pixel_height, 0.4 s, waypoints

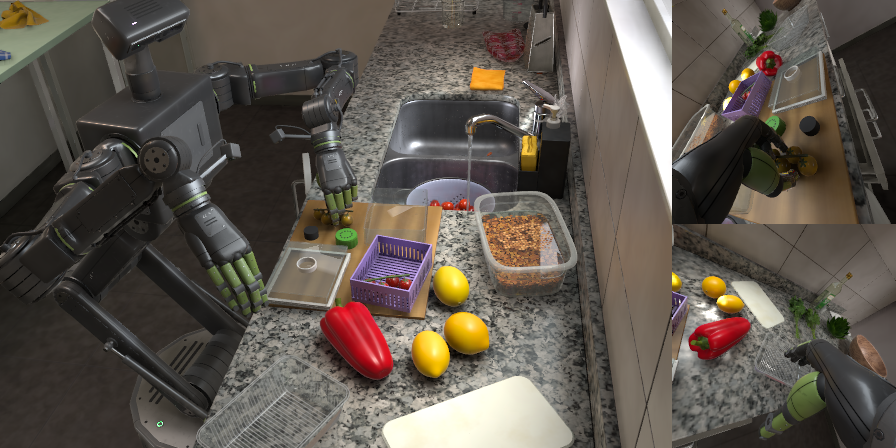R -211 673 810, 0 100 0, 68 0 -73, 96, tips 15 -12 123, 21 106 124, 4 106 125, -13 107 122, -28 104 102. L -76 832 1214, 2 100 -6, -23 6 97, 17, tips 15 -24 124, 15 -68 126, 7 -43 74, -9 -40 66, -22 -39 60. Base. Camera 859, -5 58 82, 100 8 0

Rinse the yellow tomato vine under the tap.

R236283186 L332214028500500500495t500495500i500506500m500500500r500500499l500500500 B500500500
